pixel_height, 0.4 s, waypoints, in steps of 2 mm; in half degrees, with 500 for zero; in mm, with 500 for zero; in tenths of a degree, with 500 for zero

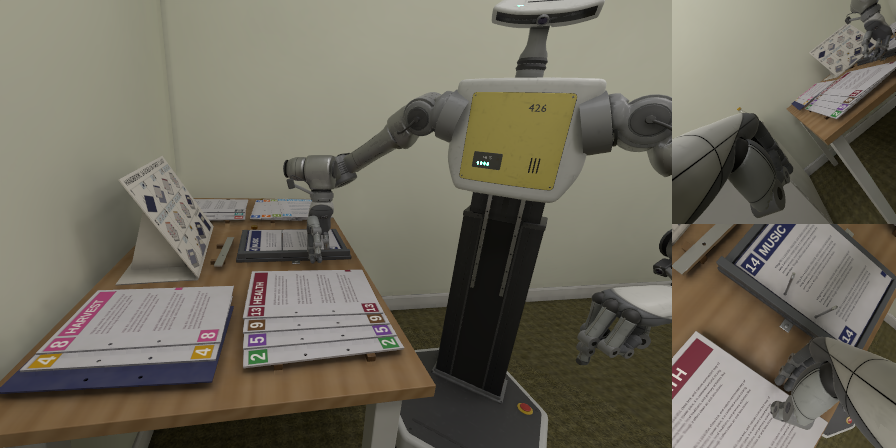R -32 361 824, 12 69 -72, -10 73 68, 23, tips 15 31 134, 26 70 136, 7 70 135, -11 43 71. L 374 308 389, -37 93 -3, 93 37 7, 0, tips 22 -48 87, 19 -51 134, 6 -47 80, -11 -43 72. Base. Camera 1180, 2 31 95, 100 -6 0

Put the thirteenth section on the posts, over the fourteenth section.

R315267391500500500501t500500501m500500500r500500499 L586357436t500500500i500499501m500501501r500500500 B500500500
